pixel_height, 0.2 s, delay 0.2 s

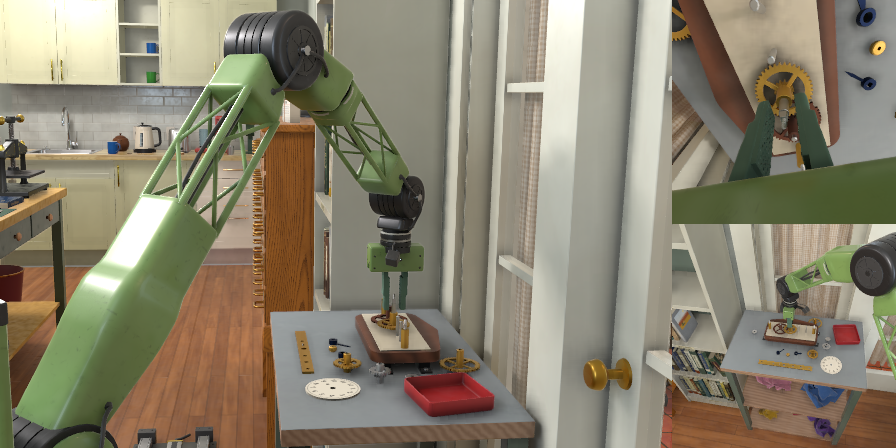R 127 441 1559, 0 100 0, -99 0 -11, 23. Base. Camera 526, 0 16 99, 100 -1 0

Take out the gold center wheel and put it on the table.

R393320062500500500500 B500500500
